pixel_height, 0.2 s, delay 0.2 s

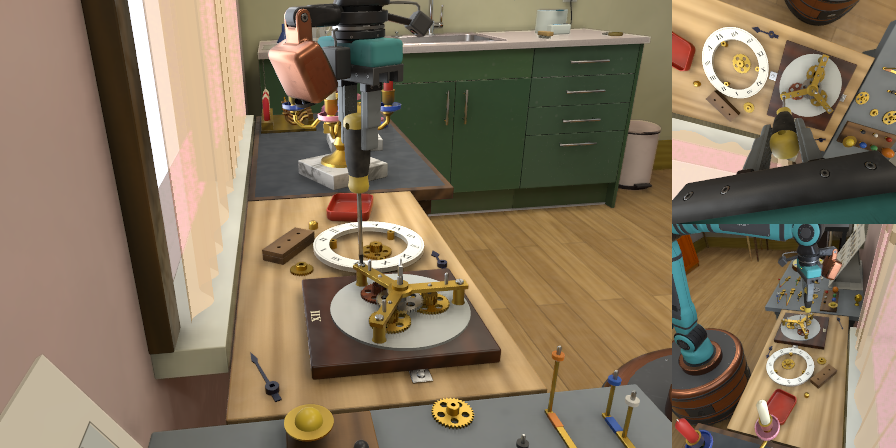R 25 178 699, 0 100 0, 59 0 -81, 31. Camera 417, -1 39 92, 100 3 0

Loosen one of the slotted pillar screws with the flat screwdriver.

R359138237500388499491
